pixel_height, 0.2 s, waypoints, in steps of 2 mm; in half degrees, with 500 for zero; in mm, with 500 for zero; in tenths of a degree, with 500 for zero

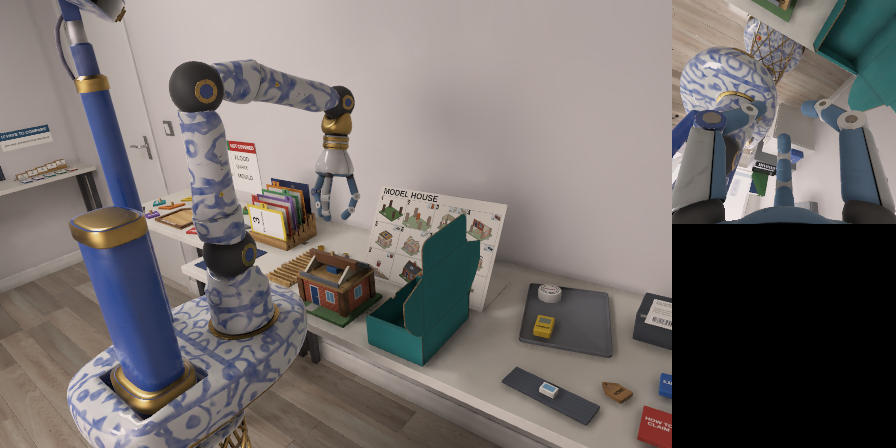R -51 388 1013, -16 96 -21, 70 -4 -71, 46, tips 0 -31 147, 27 15 147, -27 16 147. Base. Camera 1548, -4 38 92, 99 10 0

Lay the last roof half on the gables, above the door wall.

R331212580500500500501t500500500i500500500m500500500 B492468500
